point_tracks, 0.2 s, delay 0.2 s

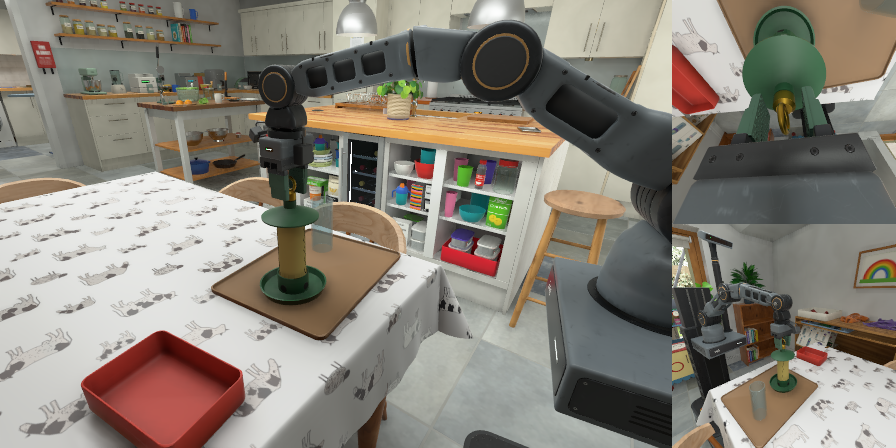R -92 -67 683, -2 92 40, 56 -33 76, 42. Camera 444, 1 -92 -40
0: (285.6, 125.8, 0.635)
1: (277.4, 192.8, 0.660)
2: (298.2, 184.8, 0.707)

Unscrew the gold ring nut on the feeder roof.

0: (285.8, 126.3, 0.635)
1: (276.8, 193.5, 0.659)
2: (299.0, 185.0, 0.709)
